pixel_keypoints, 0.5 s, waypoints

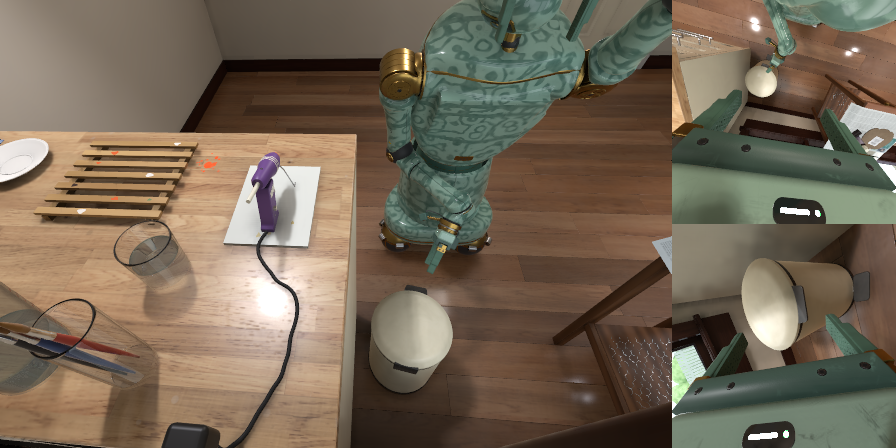R 302 131 1066, -38 90 19, 21 -11 97, 109. L 349 -332 576, 5 62 79, 100 3 -9, 110. Camera 1381, -5 -62 -78

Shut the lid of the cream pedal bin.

R610508498595565499591551499 L733111500738213500660215500
